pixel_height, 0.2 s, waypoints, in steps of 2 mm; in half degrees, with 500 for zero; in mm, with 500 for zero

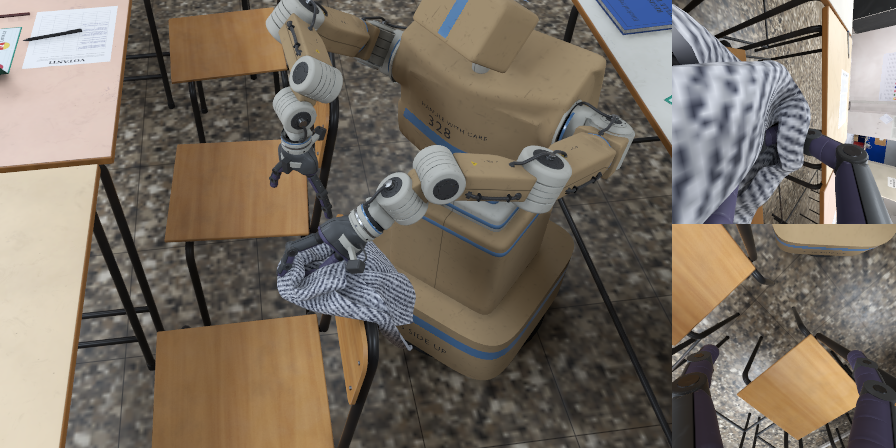R -89 1091 1040, 0 100 0, 79 0 -61, 126, tips 0 -74 146, 0 74 147. L -94 975 749, -81 55 -22, -55 -83 -4, 1, tips 0 13 145, 0 -5 143. Camera 1800, -1 75 66, 100 1 0

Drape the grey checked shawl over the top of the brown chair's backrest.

R300196355 L285279405499499498499t500477488i500525485
